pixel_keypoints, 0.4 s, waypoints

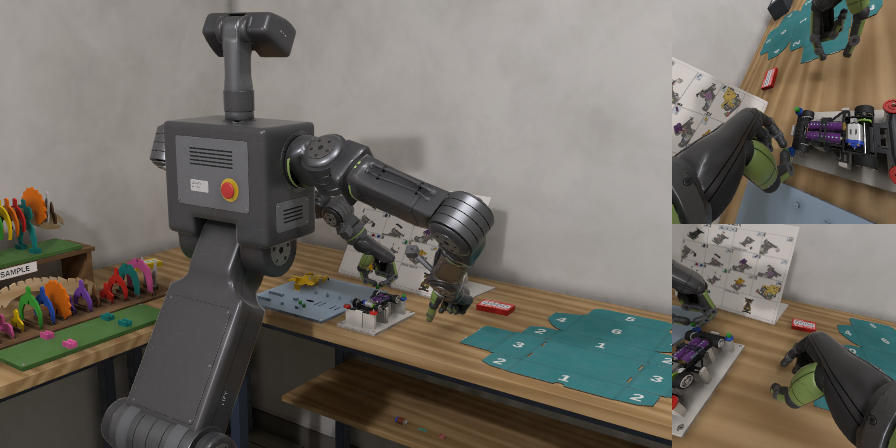R 235 207 1792, -27 73 62, 67 -32 67, 17, tips 15 24 124, 15 70 125, 7 44 74, -10 40 66, -21 39 60. L 109 162 1957, 0 97 24, -100 0 -1, 0, tips 17 -35 107, 19 -54 108, 7 -45 63, -10 -42 56, -22 -42 51. Base. Camera 664, 0 -97 -23

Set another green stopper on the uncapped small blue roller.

R618578500t500500500i500500500m500499499r500500500l500500499 L543526500t501495498i501504498m500500500r500500500l501500500 B500500500
